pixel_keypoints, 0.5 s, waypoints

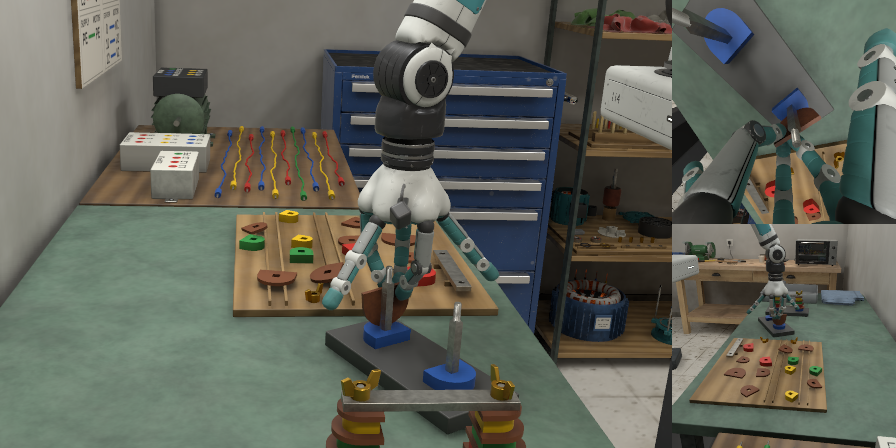R 75 73 977, -4 95 31, -48 -29 83, 3, tips 0 -9 146, 112 -37 130, 6 8 148, -6 7 148, -110 -36 131. Base. Camera 451, 4 -95 -31

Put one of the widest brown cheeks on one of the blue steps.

R568438499565586501557578497t500508495i489504509m495493494r506493493l513504509 B500500500
